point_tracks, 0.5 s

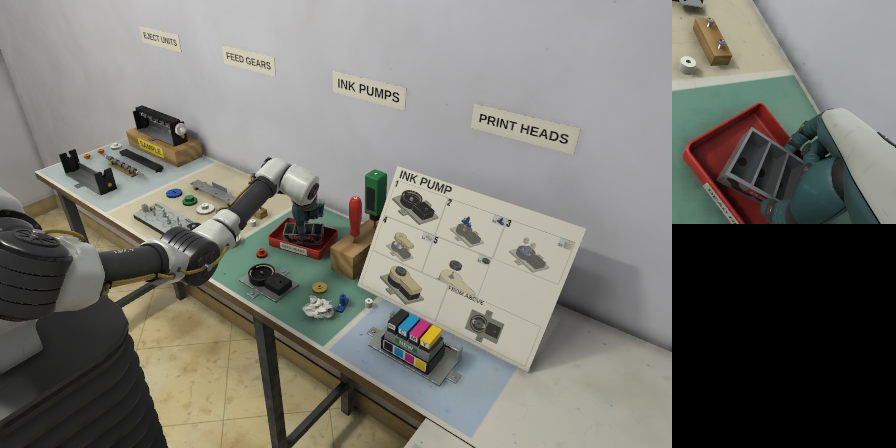R -87 14 1348, 0 83 55, 8 -55 83, 32, tips 14 16 124, 14 80 125, 7 45 63, -10 43 56, -22 42 51. Base. Camera 803, -2 -83 -55
0: (300.9, 189.3, 1.282)
1: (301.2, 233.9, 1.327)
2: (303.8, 223.0, 1.370)
3: (0.014, 0.016, 0.124)
4: (0.014, 0.080, 0.125)
5: (0.007, 0.045, 0.063)
6: (-0.010, 0.043, 0.056)
7: (-0.022, 0.042, 0.051)
base: (0.000, 0.000, 0.000)

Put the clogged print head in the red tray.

0: (300.7, 191.0, 1.283)
1: (301.0, 235.6, 1.328)
2: (303.7, 224.6, 1.371)
3: (0.014, 0.013, 0.124)
4: (0.014, 0.082, 0.125)
7: (-0.021, 0.041, 0.052)
